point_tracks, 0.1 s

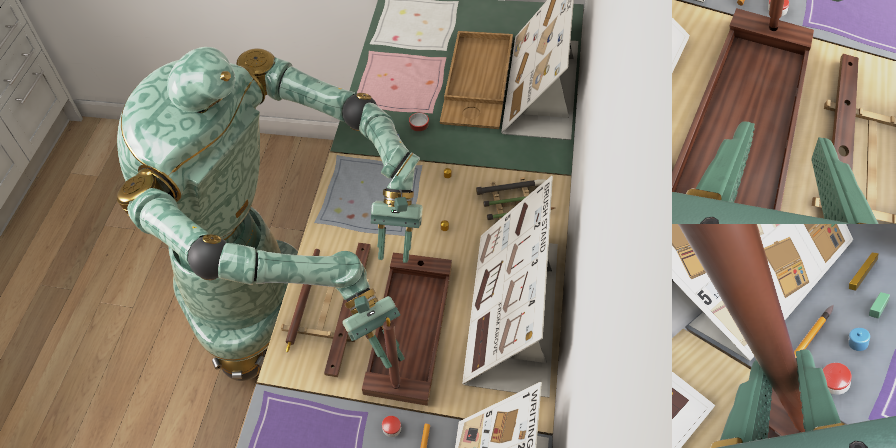R 120 285 1605, 48 87 -10, -87 45 -21, 20. L 133 73 1748, -6 98 18, -97 -10 21, 46. Base. Camera 1627, -12 -60 -79
0: (364.8, 307.7, 1.618)
1: (400.0, 353.4, 1.610)
2: (383.8, 362.6, 1.601)
10: (396.5, 203.1, 1.727)
11: (378.5, 253.0, 1.755)
12: (406.8, 256.0, 1.741)
base: (0.000, 0.000, 0.000)

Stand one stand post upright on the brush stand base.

0: (365.0, 309.1, 1.624)
1: (396.0, 356.9, 1.614)
2: (387.9, 361.5, 1.610)
10: (396.4, 203.1, 1.727)
11: (378.4, 253.0, 1.755)
12: (406.7, 256.0, 1.741)
